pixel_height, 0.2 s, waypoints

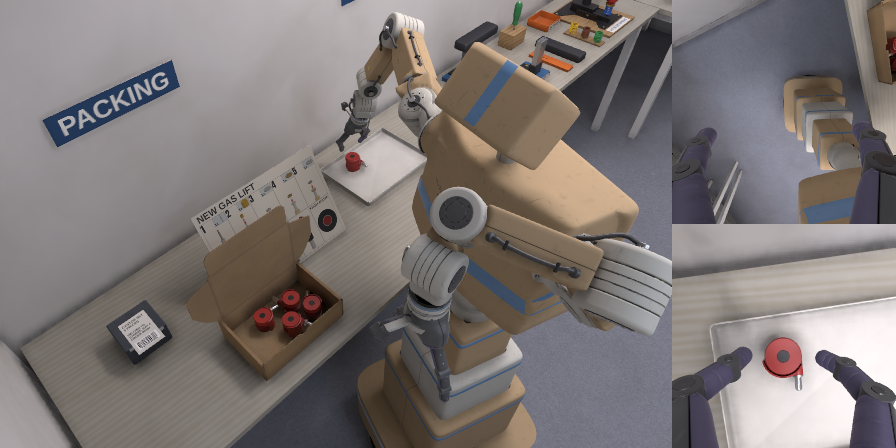R 10 1171 1422, -18 94 29, 83 -1 55, 60, tips 0 -39 146, 0 38 146. L 108 782 413, 0 100 0, -41 0 91, 126, tips 0 75 146, 0 -74 147. Base. Camera 1276, -3 74 67, 100 4 0

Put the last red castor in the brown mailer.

R350144101500500500501t500500500i500500500 L419354495 B500500500
